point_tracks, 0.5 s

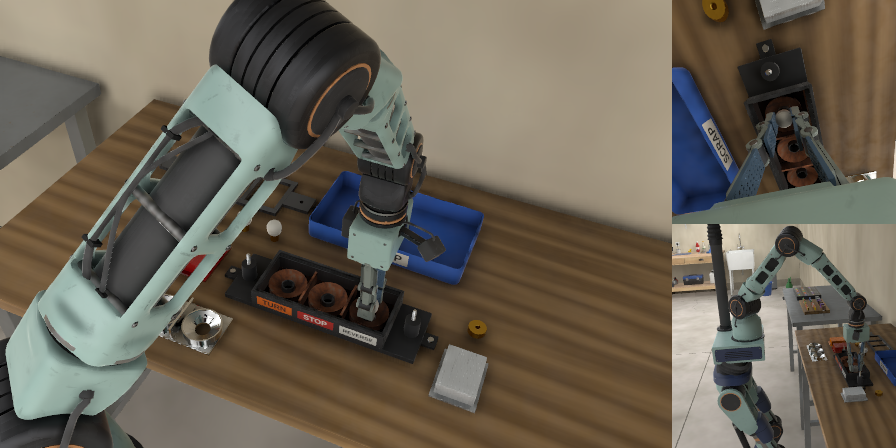R 53 116 975, -5 72 69, -39 62 -68, 23. Base. Camera 1660, 4 -73 -68
0: (377.3, 243.7, 0.892)
1: (374.8, 288.9, 0.990)
2: (364.9, 308.8, 0.960)
base: (0.000, 0.000, 0.000)

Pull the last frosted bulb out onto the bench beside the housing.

0: (380.2, 214.8, 0.849)
1: (374.7, 270.3, 0.939)
2: (370.0, 279.5, 0.925)
